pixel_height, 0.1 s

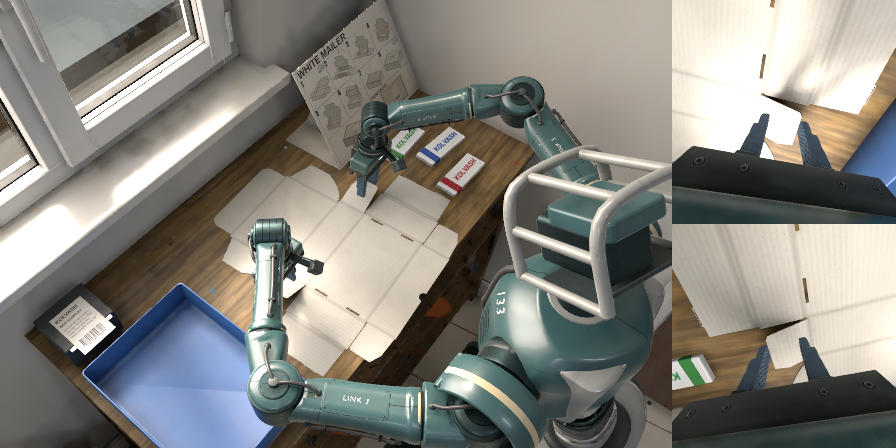R 74 1137 939, -5 100 -6, -56 -8 -83, 42. L -113 1136 664, 4 100 7, -55 8 -83, 41. Base. Camera 1185, 0 81 59, 100 0 0

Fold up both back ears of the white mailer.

R361186066498500501499 L289273067502500499499 B500500500
